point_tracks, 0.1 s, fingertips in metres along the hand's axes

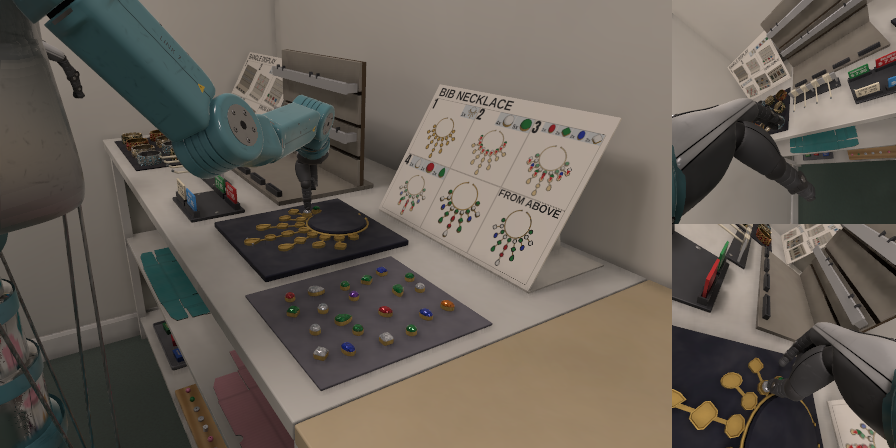R -60 -51 1104, 0 92 39, 1 -39 92, 14, tips 15 26 124, 15 67 125, 6 43 74. L -603 -273 1109, 0 92 39, -51 33 -80, 96, tips 15 12 123, 21 -106 124, 4 -106 125. Base. Camera 418, 0 -92 -39
0: (305.9, 143.4, 1.058)
1: (306.5, 201.6, 1.088)
2: (307.3, 196.1, 1.119)
3 thumb: (0.015, 0.026, 0.124)
4 index: (0.015, 0.067, 0.125)
5 middle: (0.006, 0.043, 0.074)
10: (40.8, 35.6, 1.063)
11: (26.5, 99.2, 1.063)
12: (77.5, 91.7, 1.155)
13 thumb: (0.015, 0.012, 0.123)
14 index: (0.021, -0.106, 0.124)
15 middle: (0.004, -0.106, 0.125)
base: (0.000, 0.000, 0.000)

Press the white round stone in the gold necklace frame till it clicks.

0: (307.3, 138.5, 1.037)
1: (307.6, 197.9, 1.068)
2: (309.0, 192.5, 1.099)
3 thumb: (0.015, 0.028, 0.124)
10: (41.0, 35.5, 1.063)
11: (26.6, 99.0, 1.063)
12: (77.6, 91.6, 1.155)
